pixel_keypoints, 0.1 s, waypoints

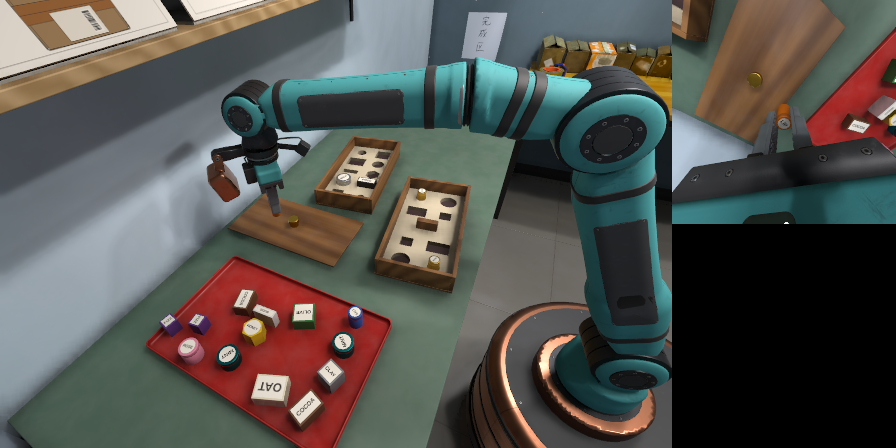R -140 -44 756, 7 75 66, 34 60 -72, 19. Base. Camera 584, -7 -75 -66

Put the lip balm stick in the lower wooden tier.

R453385539460449527462456545 B500500500
